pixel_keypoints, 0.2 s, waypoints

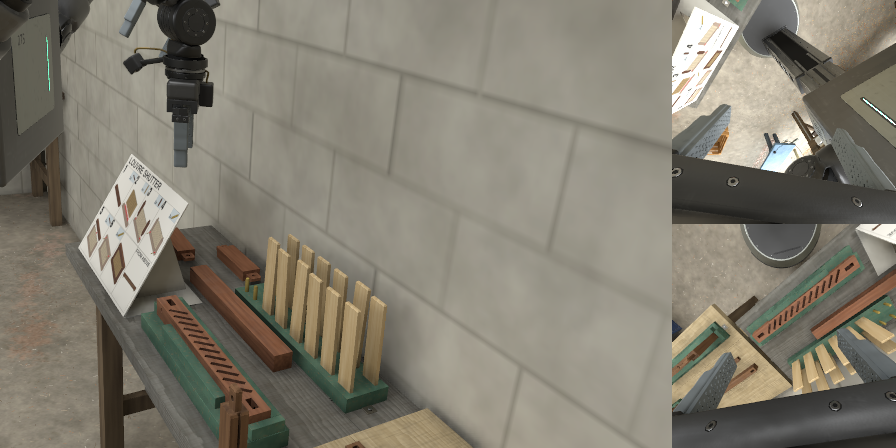R -253 -124 1110, -10 93 35, -13 -36 92, 110. L -378 -362 1330, -49 87 7, -39 -14 -91, 110. Base. Camera 790, 10 -93 -35

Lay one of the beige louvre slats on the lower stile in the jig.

R350280500345404500351373500 L339150500 B500500553
